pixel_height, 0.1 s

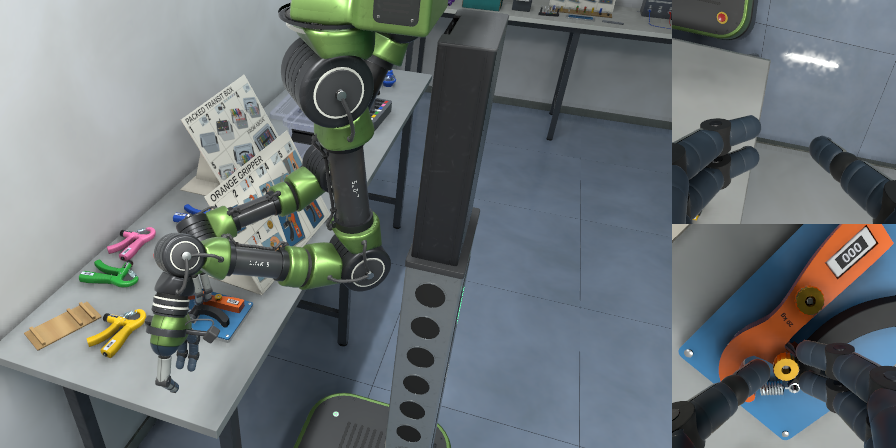R -318 981 1090, 3 100 -2, 56 -3 -83, 18, tips 0 -18 145, 12 17 147, -12 17 147. L -264 837 714, 1 100 2, -22 2 -98, 33, tips 0 26 146, 12 -24 146, -12 -24 146. Base. Camera 1035, 1 57 82, 100 -3 0

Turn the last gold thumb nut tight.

R196294053499436501499t500500500i500500500m500500500 L178373198500500500499t500500500i500500500m500500500 B500500500
